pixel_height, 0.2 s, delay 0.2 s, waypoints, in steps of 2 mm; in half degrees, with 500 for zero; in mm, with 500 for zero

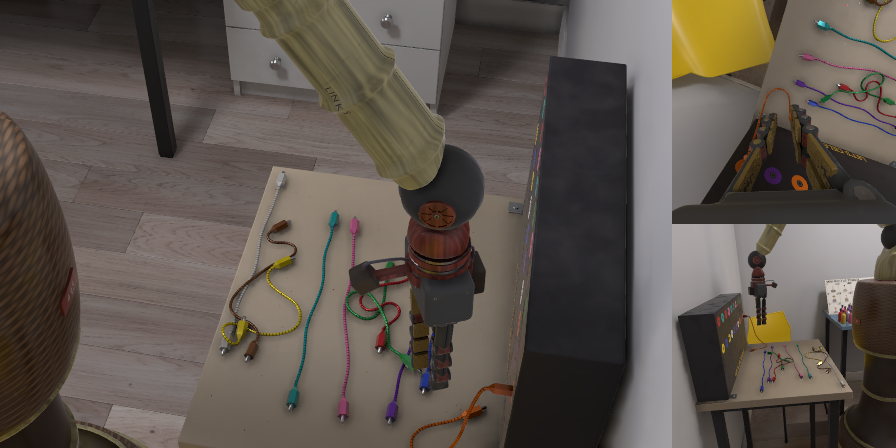R 107 971 691, 4 100 -4, -21 4 98, 22. Camera 1878, -1 73 69, 100 1 0

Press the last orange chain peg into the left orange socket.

R460392408494461499500
